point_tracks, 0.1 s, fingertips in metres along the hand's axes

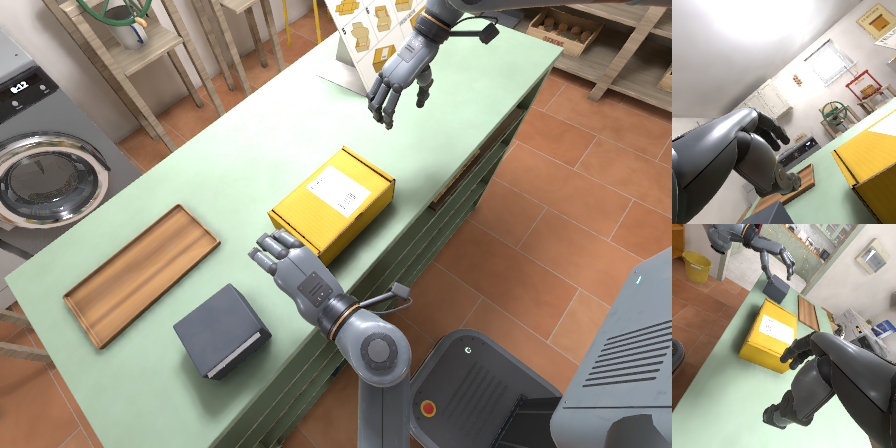R 136 -229 679, 10 49 87, -85 50 -19, 70, tips 17 4 123, 27 89 125, 6 90 125, -16 90 121. L -85 53 550, -50 -12 86, 54 74 41, 46, tips 17 -16 124, 26 -78 125, 6 -78 124, -15 -78 121. Base. Camera 646, -8 -48 -87
0: (407.7, 55.0, 0.575)
1: (420.0, 100.2, 0.687)
2: (384.1, 119.4, 0.671)
3 thumb: (0.017, 0.004, 0.123)
4 index: (0.027, 0.089, 0.125)
5 middle: (0.006, 0.090, 0.125)
6 ring: (-0.016, 0.090, 0.121)
10: (316.6, 273.4, 0.447)
11: (295.1, 269.1, 0.563)
12: (271.1, 241.1, 0.536)
13 thumb: (0.017, -0.016, 0.124)
14 index: (0.026, -0.078, 0.125)
15 middle: (0.006, -0.078, 0.124)
16 ring: (-0.015, -0.078, 0.121)
base: (0.000, 0.000, 0.000)

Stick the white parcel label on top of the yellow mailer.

done
